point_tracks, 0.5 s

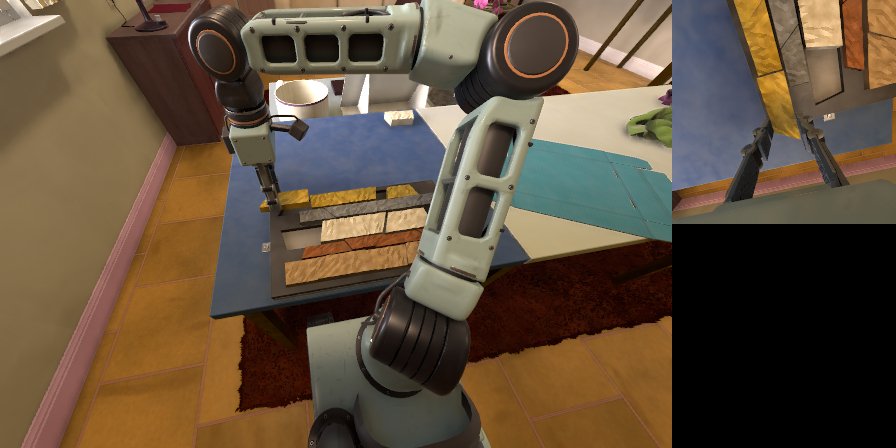R -143 -67 515, 0 59 81, 17 80 -58, 39. Base. Camera 1252, 0 -59 -81
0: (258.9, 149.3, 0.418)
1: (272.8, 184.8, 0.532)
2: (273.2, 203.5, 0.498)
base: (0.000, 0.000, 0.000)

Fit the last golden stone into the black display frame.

0: (263.7, 154.9, 0.431)
1: (276.7, 190.2, 0.542)
2: (277.4, 205.0, 0.514)
